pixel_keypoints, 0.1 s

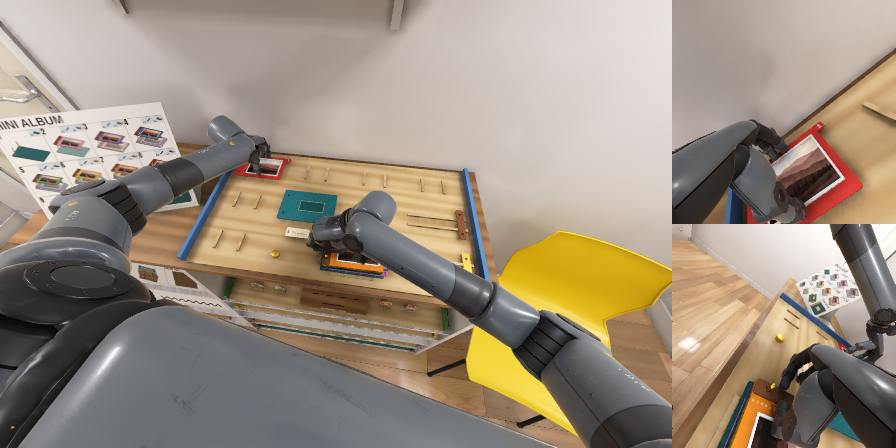R -23 69 681, 1 55 84, -95 -26 18, 6, tips 17 29 108, 25 59 110, 6 45 63, -14 43 56. L -258 -212 876, 0 56 83, -14 82 -55, 67, tips 17 -5 124, 27 -89 125, 6 -89 125, -16 -88 121. Base. Head 19 56. Camera 644, 0 -56 -83

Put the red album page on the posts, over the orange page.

R488500501494537502487535500t501501499i500500499m500500500r500500500 L416364501423420504429397498t500495500i500504500m500505500r500505500 E501500
